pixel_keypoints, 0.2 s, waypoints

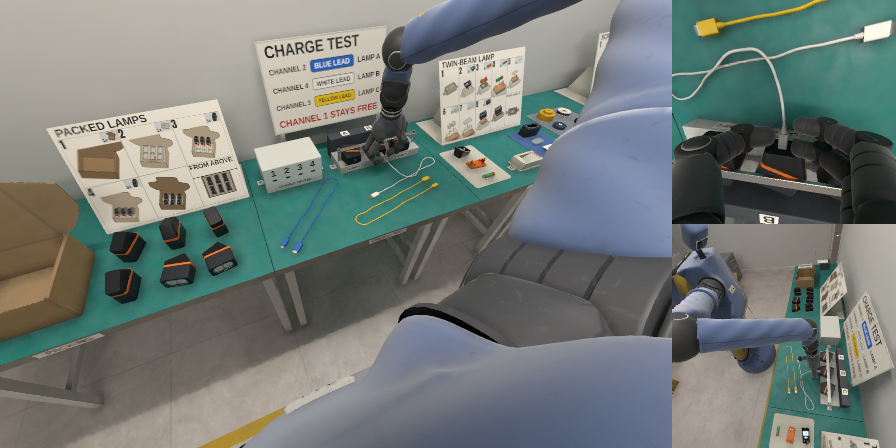R 171 -240 928, 4 49 87, -92 36 -16, 19, tips 0 -22 158, 15 20 160, -15 19 160. Base. Camera 617, 0 -64 -77

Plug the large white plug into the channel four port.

R554350472552391475546395475t500500501i500500500m500500500
